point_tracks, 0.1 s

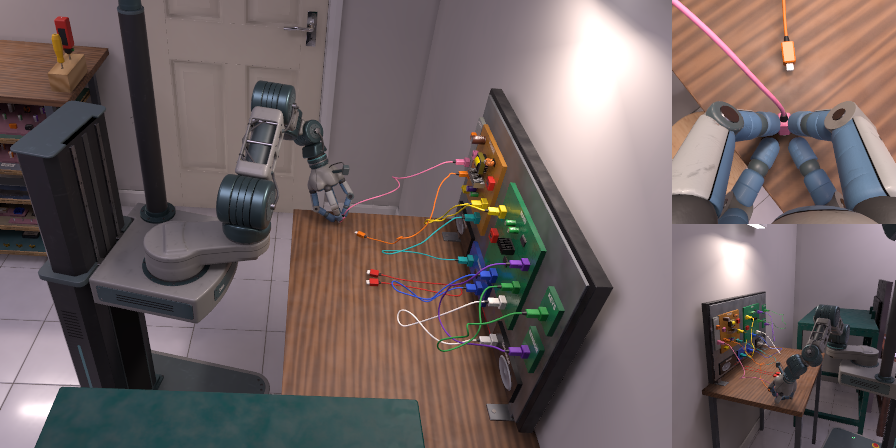R 6 -29 1706, 34 90 29, -94 34 5, 18, tips 0 -17 156, 17 0 156, 0 20 157, -20 0 157. Base. Camera 1068, 9 -78 -62
0: (323.3, 176.8, 1.672)
1: (342.9, 211.2, 1.705)
2: (331.1, 215.5, 1.707)
3: (0.000, -0.017, 0.156)
4: (0.017, 0.000, 0.156)
5: (0.000, 0.020, 0.157)
6: (-0.020, 0.000, 0.157)
base: (0.000, 0.000, 0.000)

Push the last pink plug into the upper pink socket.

0: (323.0, 176.5, 1.674)
1: (338.9, 212.0, 1.711)
2: (331.9, 214.3, 1.712)
3: (0.000, -0.003, 0.148)
4: (-0.007, 0.000, 0.141)
6: (-0.020, 0.000, 0.158)
